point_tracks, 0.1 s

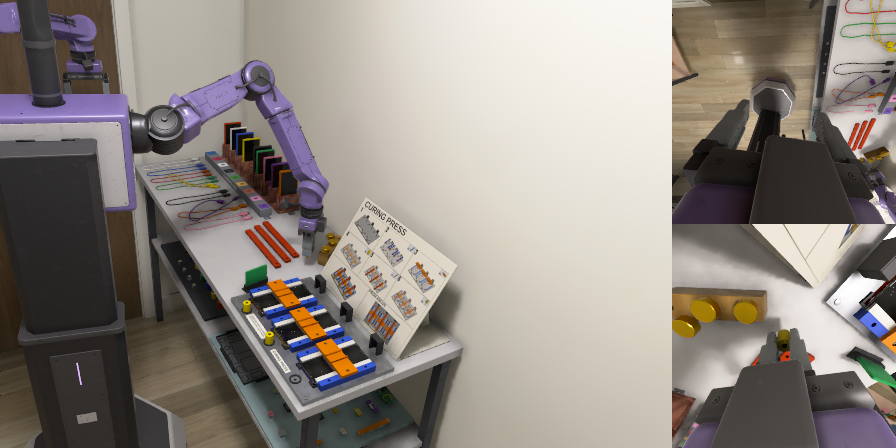R -84 79 1670, -9 87 48, -22 46 -86, 19. L -764 -379 1699, -9 87 48, 94 -8 32, 94. Base. Camera 923, 9 -87 -48
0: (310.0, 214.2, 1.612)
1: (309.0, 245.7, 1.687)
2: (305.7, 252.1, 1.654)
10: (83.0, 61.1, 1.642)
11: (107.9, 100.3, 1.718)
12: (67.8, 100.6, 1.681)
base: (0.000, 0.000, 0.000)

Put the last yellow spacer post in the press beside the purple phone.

0: (310.2, 209.1, 1.559)
1: (308.3, 243.5, 1.625)
2: (306.5, 246.8, 1.608)
10: (82.8, 61.0, 1.641)
11: (107.8, 100.2, 1.717)
12: (67.7, 100.6, 1.681)
